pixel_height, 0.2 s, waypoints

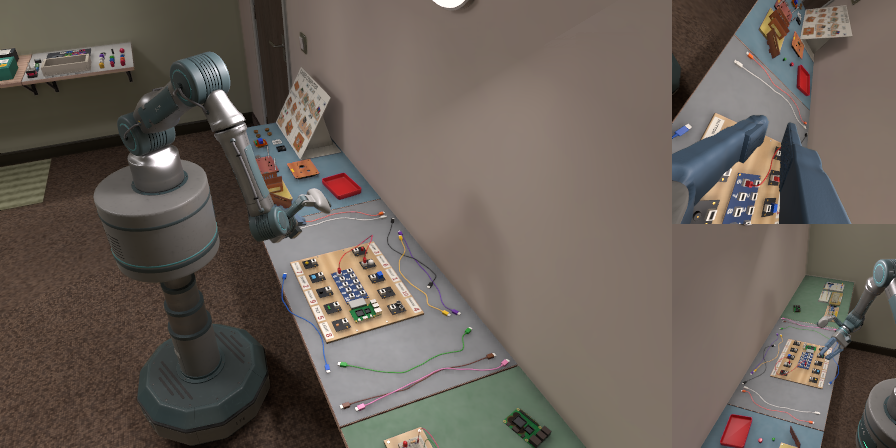R -131 866 1218, 23 55 80, 73 -64 23, 21. Base. Camera 1063, -2 58 81, 100 3 0

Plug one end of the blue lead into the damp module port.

R299221197500500500500 B514525500
